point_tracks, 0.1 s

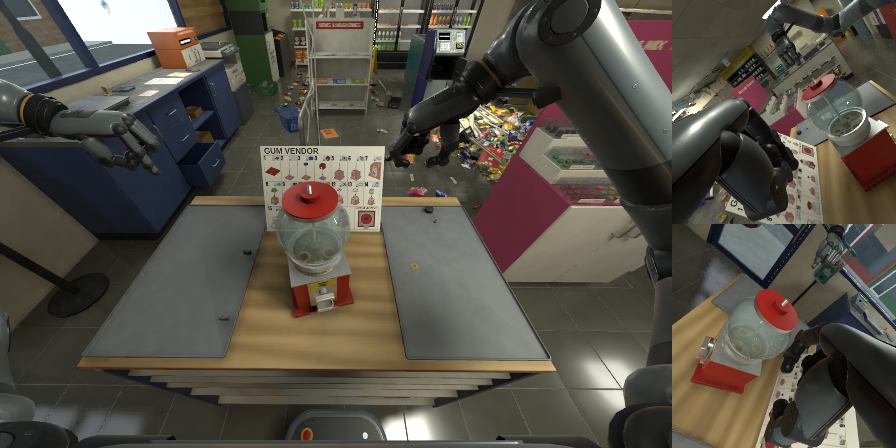R 151 -111 425, -1 66 75, -100 -7 5, 17, tips 17 23 107, 26 69 108, 6 44 74, -13 40 66. L -362 -112 443, 40 57 72, -89 42 16, 0, tips 24 -44 81, 23 -47 124, 6 -44 75, -13 -41 67. Base. Head 0 46. Camera 624, 0 -70 -72
0: (437.2, 96.2, 0.335)
1: (424.7, 165.2, 0.425)
2: (404.9, 164.1, 0.426)
3: (0.017, 0.023, 0.107)
4: (0.026, 0.069, 0.108)
5: (0.006, 0.044, 0.074)
6: (-0.013, 0.040, 0.066)
10: (78.4, 109.8, 0.358)
11: (148.4, 168.8, 0.445)
12: (156.1, 164.2, 0.442)
13: (0.024, -0.044, 0.081)
14: (0.023, -0.047, 0.124)
15: (0.006, -0.044, 0.075)
16: (-0.013, -0.041, 0.067)
base: (0.000, 0.000, 0.000)
head: (0.000, 0.802)

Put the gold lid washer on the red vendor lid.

0: (451.2, 107.6, 0.360)
1: (438.2, 171.1, 0.448)
2: (418.0, 170.5, 0.449)
3: (0.017, 0.021, 0.108)
4: (0.026, 0.072, 0.109)
5: (0.006, 0.044, 0.075)
10: (78.4, 109.9, 0.358)
11: (148.4, 168.9, 0.445)
12: (156.1, 164.2, 0.442)
13: (0.024, -0.044, 0.080)
16: (-0.013, -0.040, 0.067)
